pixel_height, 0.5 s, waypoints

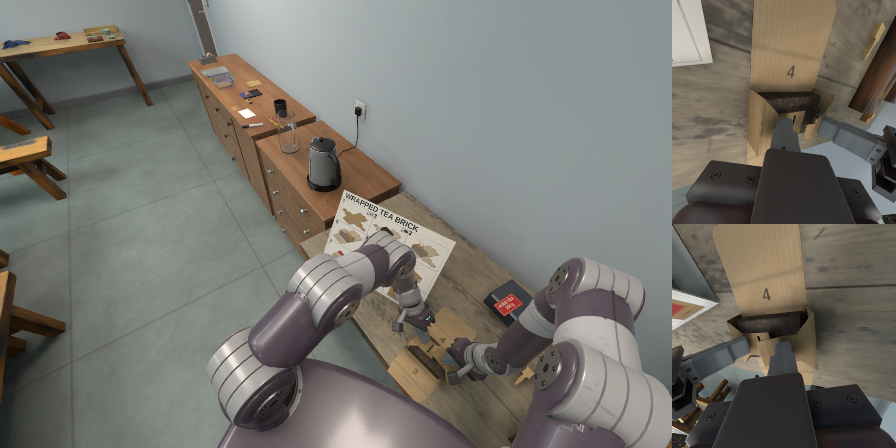R 326 858 235, -21 95 25, 62 33 -71, 0. L 275 871 299, 38 82 -43, 53 -57 -62, 0. Base. Camera 930, 0 75 67, 100 0 0

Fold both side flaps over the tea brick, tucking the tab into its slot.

R444356068500500500501 L423337059 B500500500
